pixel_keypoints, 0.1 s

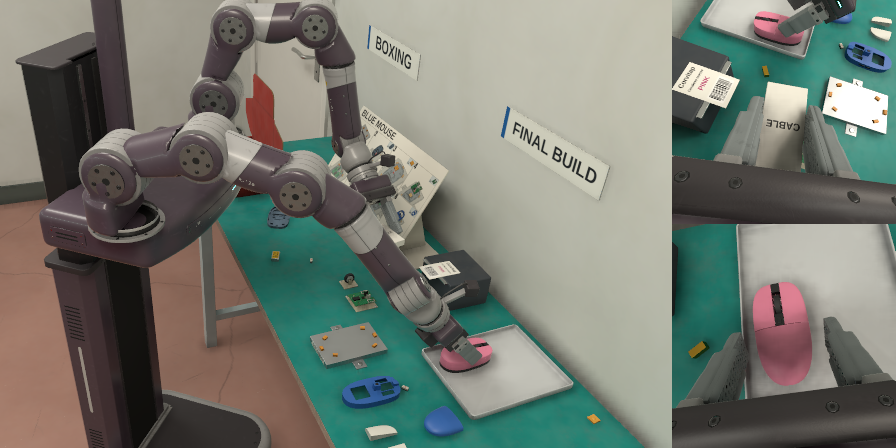R 248 236 1258, 54 52 66, 43 50 -75, 72. L 112 17 1385, 37 91 -20, -84 24 -49, 39. Base. Camera 1698, 6 -85 -52

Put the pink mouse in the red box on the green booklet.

R602648513615662512642707513 L529437500540514501560506499
